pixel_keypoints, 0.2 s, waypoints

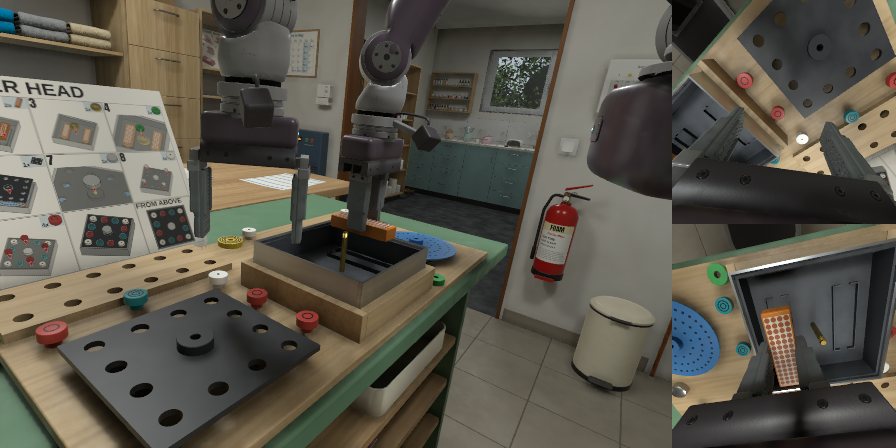R 42 -7 576, -10 95 29, -59 18 -79, 29. L -97 3 431, -9 95 29, -99 -7 -8, 94. Base. Camera 262, 9 -95 -28

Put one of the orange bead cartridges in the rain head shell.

R536382501532499493519505508 L416340503 B500500500
